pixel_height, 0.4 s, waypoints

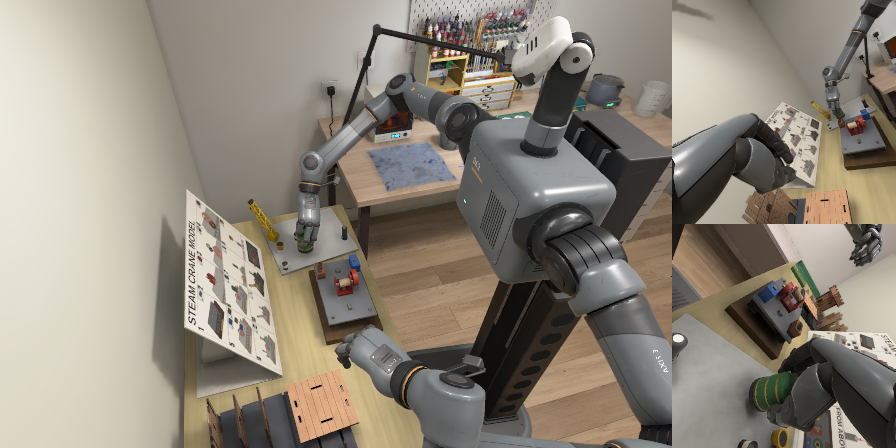R -106 869 896, -31 95 -5, 16 0 -99, 42, tips 16 17 124, 26 75 125, 6 76 125, -13 41 61. L 39 652 366, -25 91 33, 63 41 -66, 4, tips 17 -36 124, 24 -57 124, 6 -56 125, -13 -57 121. Base. Camera 948, -1 68 74, 100 1 0

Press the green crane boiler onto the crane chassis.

R310225146500506499485t502527493i499485497m500485496r500501496 L363356296500500500501t500500499i500500500m500499500r499499500 B500500500
